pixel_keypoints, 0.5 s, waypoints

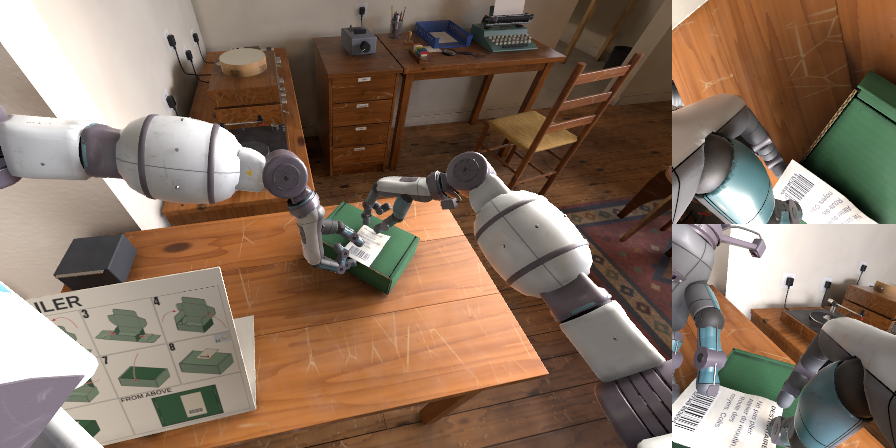R 96 -3 756, -39 71 58, -76 -61 24, 3, tips 21 42 153, 24 75 155, 9 55 93. L 40 65 693, 83 25 49, 33 -94 -7, 15, tips 21 -33 153, 23 -83 155, 9 -54 93. Base. Head 29 48. Camera 1437, 0 -66 -75

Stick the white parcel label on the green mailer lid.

R560447516542508513532495516t486486501i500500500m500500500 L472518499519528500516544499t500499500i500501500m500500500 B500500500 E499499
